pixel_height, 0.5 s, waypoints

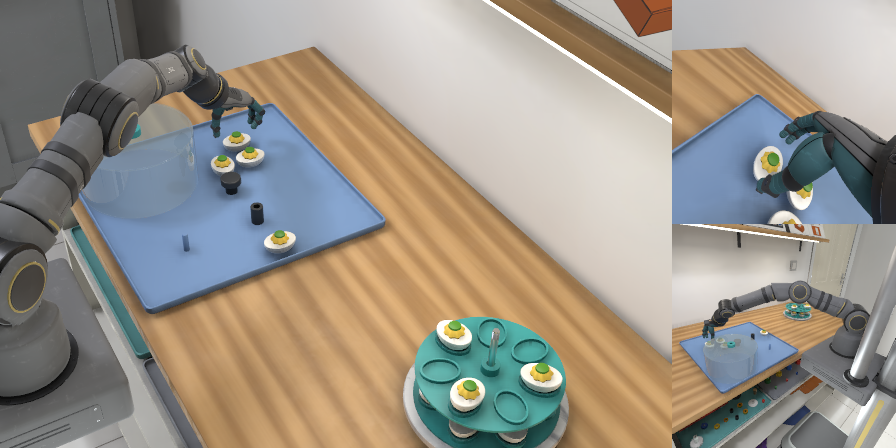R -189 965 1448, -10 98 18, 87 0 49, 60, tips 12 3 105, 20 76 105, 6 76 105. Base. Camera 1021, 0 64 77, 100 0 0

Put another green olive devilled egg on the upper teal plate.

R235126056500500500501t500500500i500500500m500500500 B500500500
